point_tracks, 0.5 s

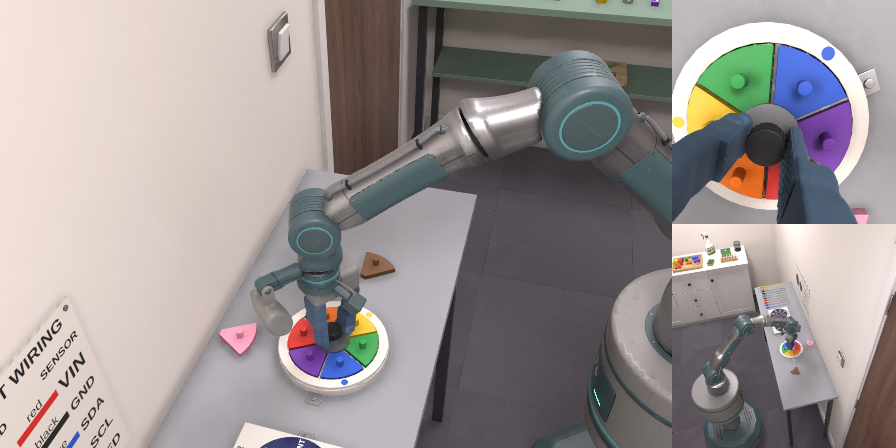R -19 185 1114, 5 75 66, -85 38 -37, 28. Camera 910, -4 -76 -65
0: (319.2, 284.8, 1.034)
1: (336.1, 328.7, 1.123)
2: (311.0, 341.6, 1.105)

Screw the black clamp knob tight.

0: (321.4, 277.2, 1.047)
1: (329.9, 330.5, 1.121)
2: (319.7, 325.8, 1.129)
